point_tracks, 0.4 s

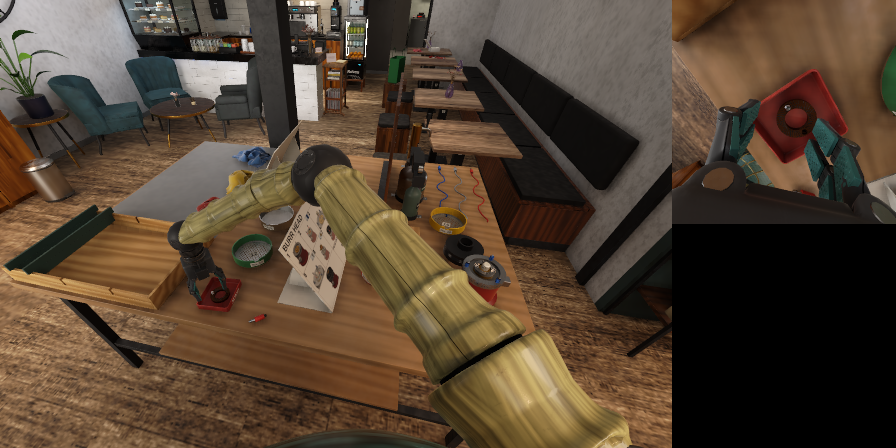R -417 209 923, 0 77 64, 83 -36 42, 70. Base. Head -16 40. Camera 818, 0 -77 -64
0: (197.1, 261.8, 0.846)
1: (194.5, 292.7, 0.904)
2: (222.4, 280.4, 0.942)
base: (0.000, 0.000, 0.000)
head: (-0.278, 0.698)

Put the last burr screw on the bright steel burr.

0: (197.9, 262.0, 0.847)
1: (195.1, 292.8, 0.905)
2: (223.0, 280.5, 0.943)
head: (-0.277, 0.697)
